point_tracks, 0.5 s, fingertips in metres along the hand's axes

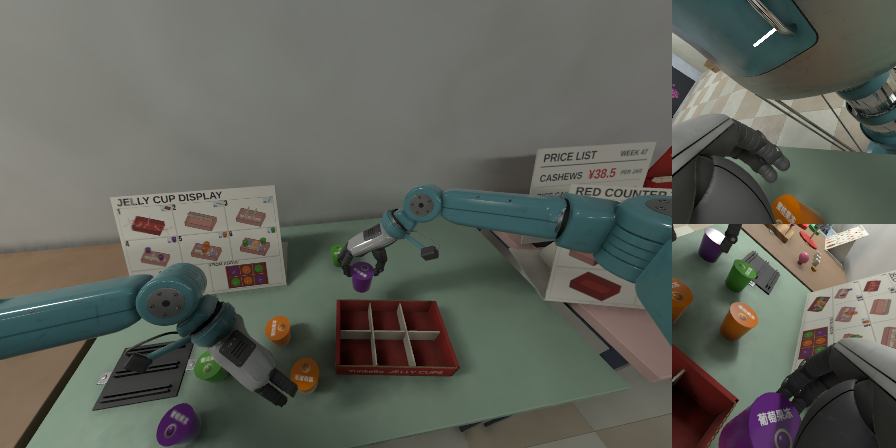R 63 114 542, 0 76 65, -100 -3 4, 47, tips 15 14 124, 21 77 125, 4 76 125. L -126 275 395, 7 73 68, -87 -29 39, 75, tips 15 -1 125, 21 -92 126, 4 -92 126. Base. Camera 1384, 0 -77 -64
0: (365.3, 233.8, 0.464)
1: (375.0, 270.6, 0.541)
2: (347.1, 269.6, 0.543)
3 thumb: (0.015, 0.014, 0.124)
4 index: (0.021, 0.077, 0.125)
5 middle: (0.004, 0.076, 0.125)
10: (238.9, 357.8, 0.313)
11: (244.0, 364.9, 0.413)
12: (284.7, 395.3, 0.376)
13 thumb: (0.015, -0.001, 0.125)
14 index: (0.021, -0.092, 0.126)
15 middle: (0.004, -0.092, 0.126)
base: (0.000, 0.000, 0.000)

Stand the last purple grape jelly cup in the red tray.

0: (412.3, 259.7, 0.412)
1: (410.5, 292.6, 0.496)
2: (389.6, 300.0, 0.482)
3 thumb: (0.015, 0.024, 0.123)
4 index: (0.021, 0.071, 0.124)
5 middle: (0.004, 0.073, 0.124)
10: (147.5, 382.7, 0.290)
11: (176.3, 382.3, 0.391)
12: (201.5, 430.2, 0.343)
